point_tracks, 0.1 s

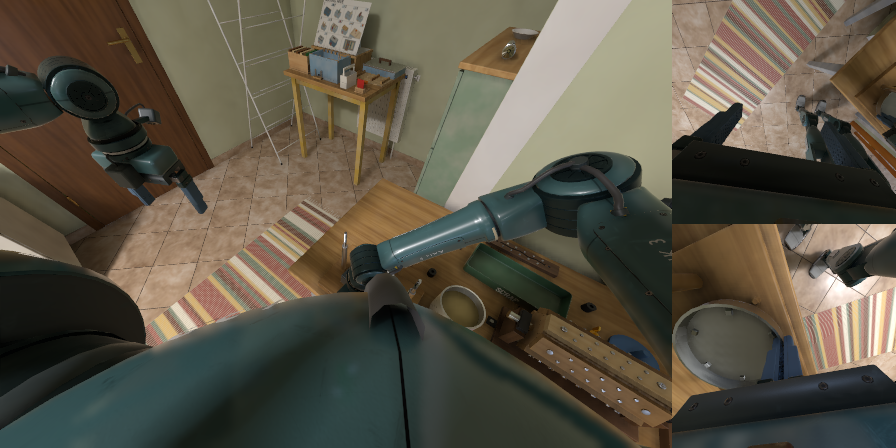R 49 199 579, -5 60 80, -71 55 -45, 3. L -327 -44 450, 0 62 79, 98 15 -12, 110. Base. Camera 628, 0 -62 -79
0: (360.3, 282.0, 0.483)
1: (356.7, 296.9, 0.584)
2: (350.8, 303.1, 0.574)
10: (129.4, 148.8, 0.356)
11: (202.0, 205.8, 0.443)
12: (144.0, 196.9, 0.458)
base: (0.000, 0.000, 0.000)

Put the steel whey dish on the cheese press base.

0: (360.1, 282.5, 0.486)
1: (356.2, 297.6, 0.586)
2: (351.1, 303.1, 0.577)
